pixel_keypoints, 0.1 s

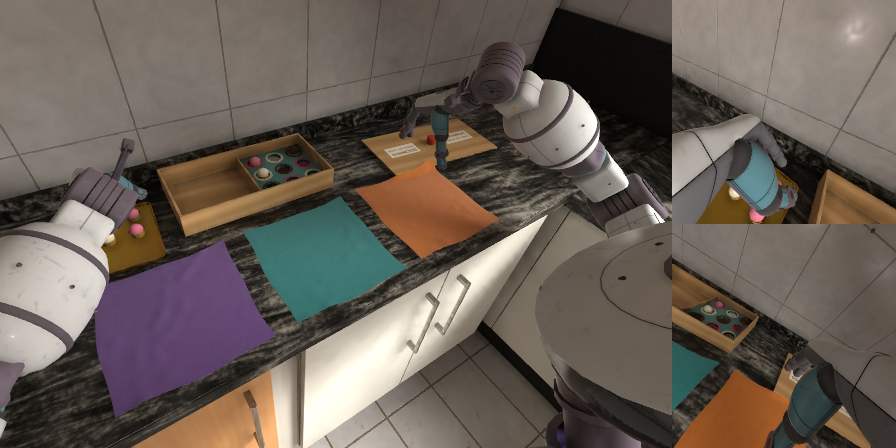R 212 -189 921, -7 72 70, -47 -64 61, 119, tips 21 -14 152, 30 130 154, 6 130 155. L -453 -72 823, 10 3 99, 97 20 -11, 19, tips 21 -30 153, 23 -86 155, 9 -54 92. Base. Camera 662, 7 -72 -70

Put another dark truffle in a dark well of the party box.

R598313500604406500569362500 L221453464t500500500m500500500 B500500500
